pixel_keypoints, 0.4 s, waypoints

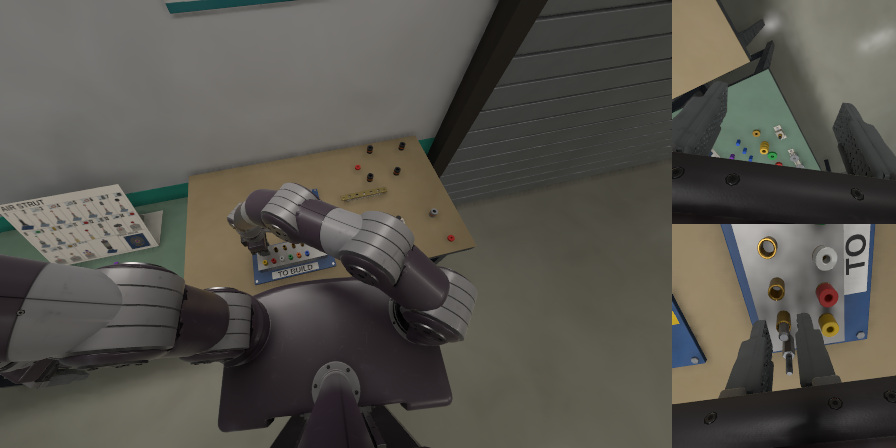R -248 87 842, 0 47 89, 24 86 -45, 24. L -490 253 496, 1 46 89, -37 83 -43, 94. Base. Camera 867, 0 -46 -89

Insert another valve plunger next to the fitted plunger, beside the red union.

R418510482 L198680500 B500500500
